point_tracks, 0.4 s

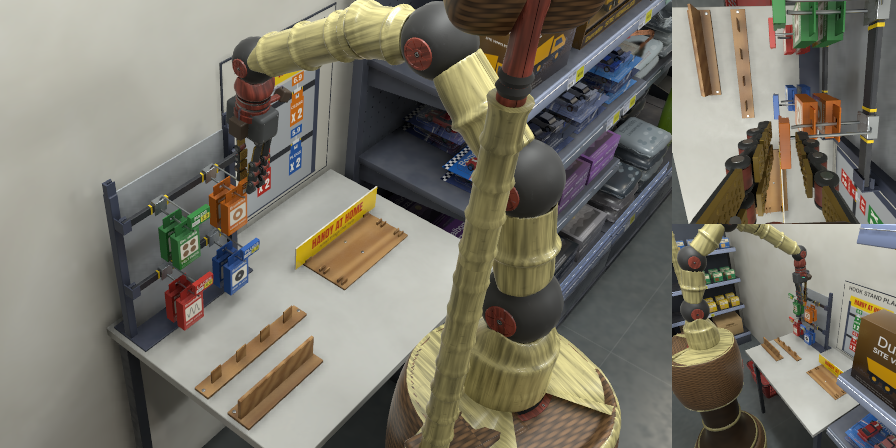R -173 -94 1688, -11 70 71, -77 -51 38, 24. Camera 1447, 6 -75 -66
0: (250.5, 128.7, 1.603)
1: (256.1, 181.1, 1.680)
2: (239.7, 170.0, 1.697)

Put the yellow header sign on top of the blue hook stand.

0: (251.1, 124.7, 1.597)
1: (256.6, 177.5, 1.674)
2: (240.2, 166.4, 1.691)
